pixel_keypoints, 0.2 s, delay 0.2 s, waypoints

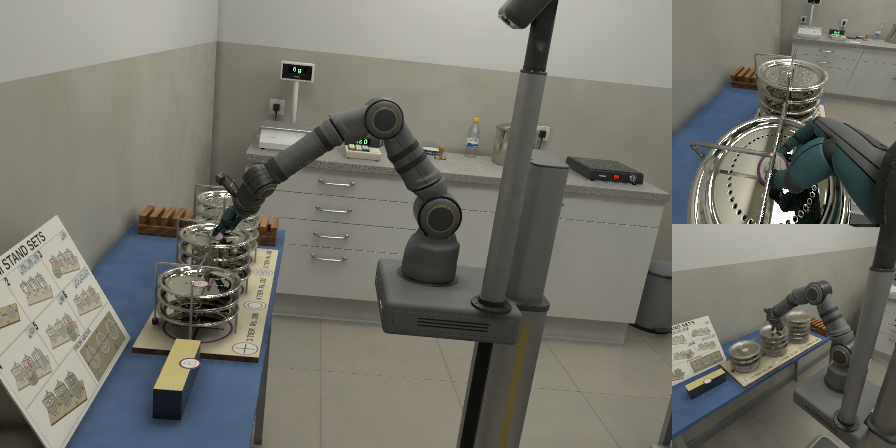R -291 20 1670, -69 70 18, 19 -6 98, 12, tips 13 22 104, 13 56 105, 5 36 62. Base. Camera 1511, 10 -95 -29

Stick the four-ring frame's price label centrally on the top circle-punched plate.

R414461494382513503385511498t500501500i500500500m500500500 B500500500
